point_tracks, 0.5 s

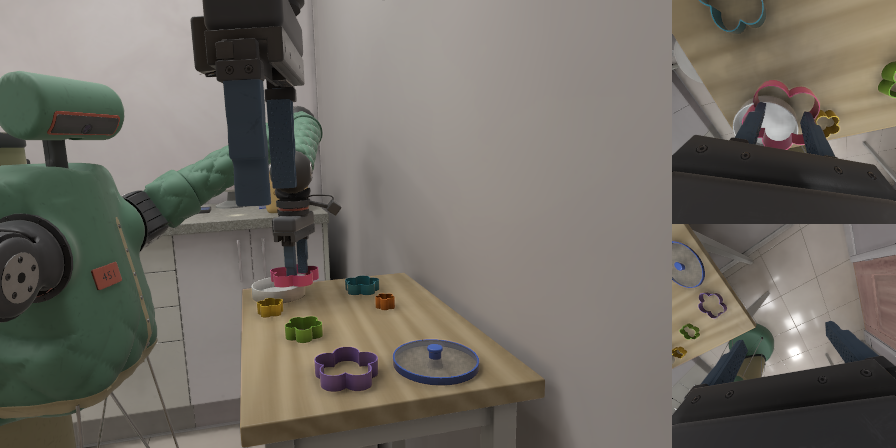R -48 -33 336, 4 98 17, -5 17 -98, 110. L -81 99 954, 5 99 16, -30 17 -94, 50. Camera 316, -5 -98 -17
0: (258.1, 6.4, 0.316)
1: (283.7, 172.9, 0.400)
2: (249.8, 186.2, 0.272)
10: (293.0, 213.6, 0.934)
11: (289.9, 274.4, 0.921)
12: (302.6, 265.6, 0.987)

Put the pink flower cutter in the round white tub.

0: (258.1, 6.3, 0.316)
1: (283.7, 173.0, 0.400)
2: (249.8, 186.1, 0.272)
10: (276.8, 215.9, 0.968)
11: (272.9, 274.6, 0.954)
12: (286.7, 266.1, 1.020)
